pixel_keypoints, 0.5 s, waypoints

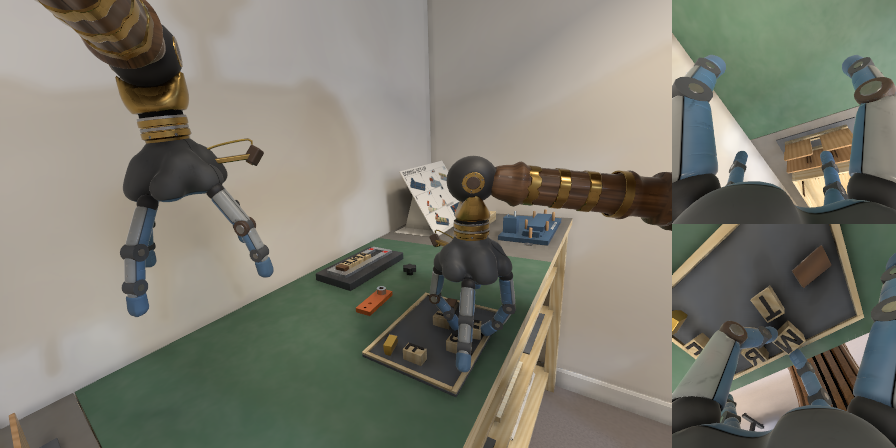R 264 195 620, 10 96 25, 89 2 -46, 33, tips 0 -26 179, 145 0 158, 0 26 180, -146 0 158. L -204 57 480, 11 94 33, 94 2 -34, 195, tips 0 110 179, 110 0 179, 0 -110 179, -110 0 179. Base. Camera 401, -10 -96 -25

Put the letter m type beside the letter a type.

R626503530606577551621589549t500513492i486500511m500479488r515500512 L345439501426561501314549501 B500500500
